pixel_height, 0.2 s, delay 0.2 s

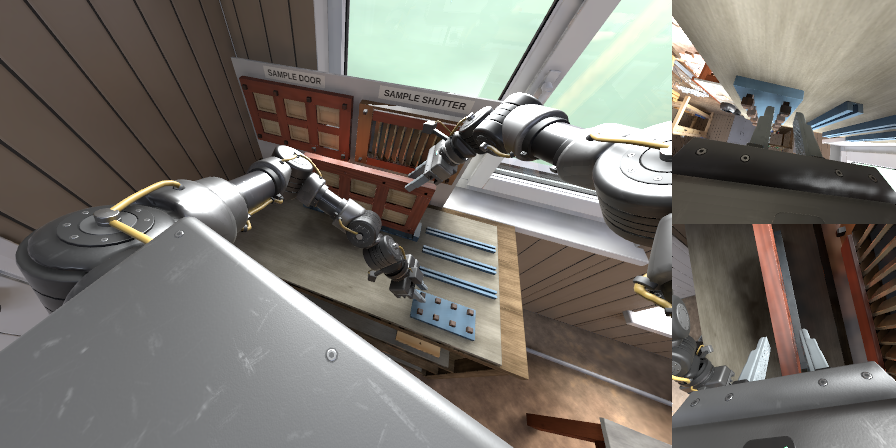R 220 455 479, -47 87 18, 36 0 93, 42. L 253 655 219, 66 71 -26, 36 0 93, 28. Base. Head 34 54. Camera 707, 0 81 58, 100 0 0

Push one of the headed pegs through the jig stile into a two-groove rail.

R407183239500500500500 L420292049500500500500 B500500500 E500500
